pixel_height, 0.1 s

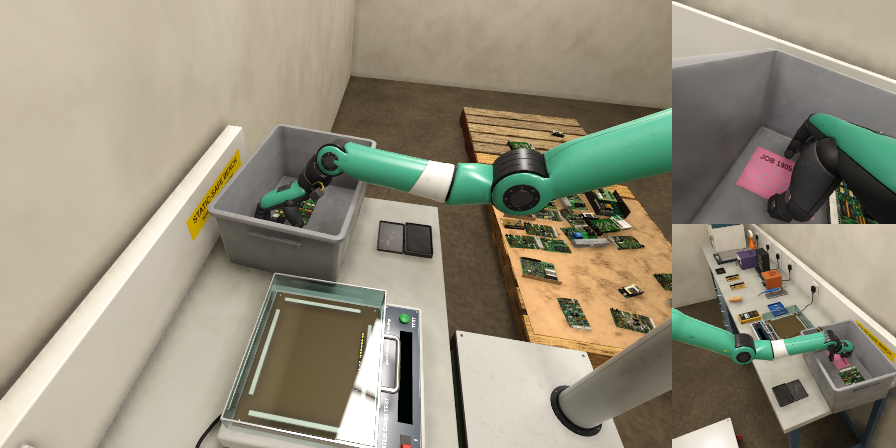R -123 628 581, -6 97 -23, -97 1 25, 43, tips 22 14 153, 21 102 155, 9 54 92. Camera 652, 3 70 71, 100 -4 0

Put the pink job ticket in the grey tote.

R277237028500500500501t499499501i500500500m500500500
